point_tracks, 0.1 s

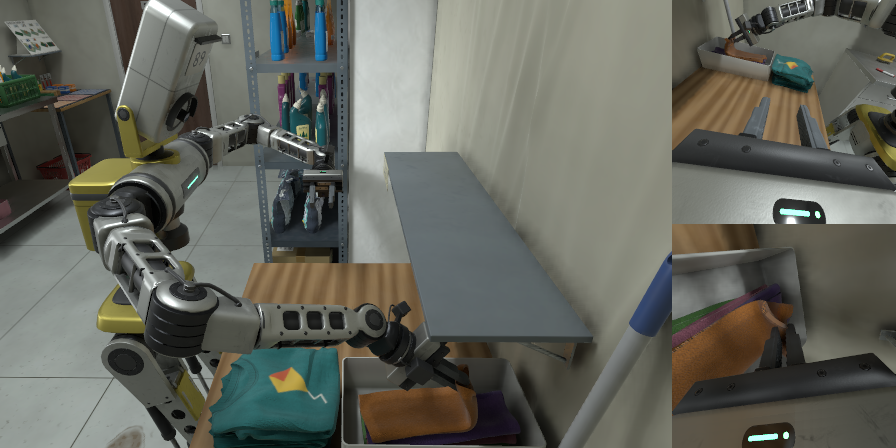R 216 276 787, 82 52 24, 57 -73 -37, 8. L -39 -57 1202, -2 68 -74, -100 0 3, 39. Base. Camera 1559, -1 -89 -45
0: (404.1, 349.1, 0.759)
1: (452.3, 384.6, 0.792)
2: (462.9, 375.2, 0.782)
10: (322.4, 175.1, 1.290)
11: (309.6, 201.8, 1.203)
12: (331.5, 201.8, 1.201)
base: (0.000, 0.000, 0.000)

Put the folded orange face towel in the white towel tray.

0: (414.5, 353.7, 0.762)
1: (460.9, 389.5, 0.796)
2: (470.5, 381.7, 0.787)
10: (322.4, 175.1, 1.290)
11: (309.7, 201.8, 1.203)
12: (331.5, 201.8, 1.201)
